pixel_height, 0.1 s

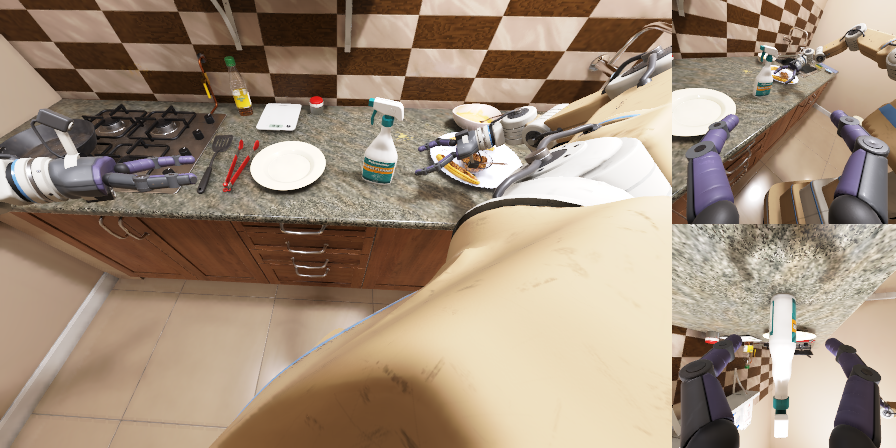R 261 439 559, -77 59 22, -29 -1 -96, 100, tips 0 -58 146, 0 58 147. L -253 251 296, 87 24 44, 50 -35 -79, 110, tips 0 63 146, 0 -63 147. Camera 553, 0 81 58, 100 0 0

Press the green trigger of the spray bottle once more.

R424157120500500500501t500500500i500501500 L185167302500500500501t500500500i500499500
